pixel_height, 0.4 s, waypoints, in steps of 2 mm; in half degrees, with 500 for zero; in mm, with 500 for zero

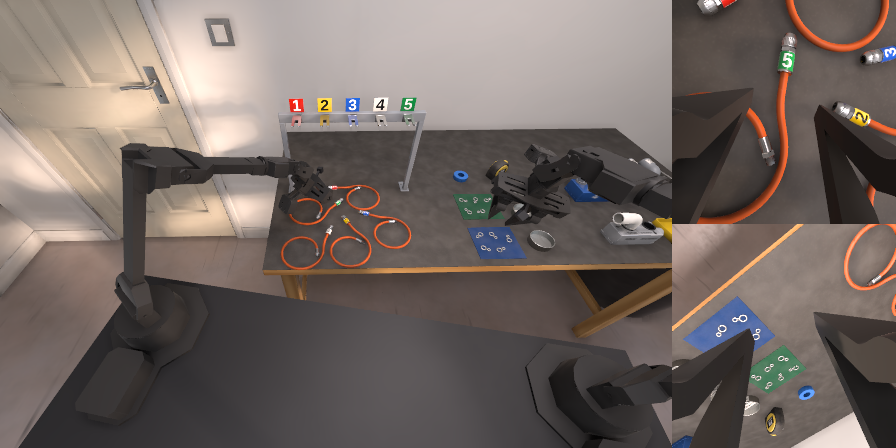R 378 476 436, -15 96 24, -93 -22 28, 40. L -36 632 669, 41 85 33, 67 -3 -74, 41. Camera 1504, 0 75 66, 100 0 0

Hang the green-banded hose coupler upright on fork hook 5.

R505212517505497491501 L329197431503500499501
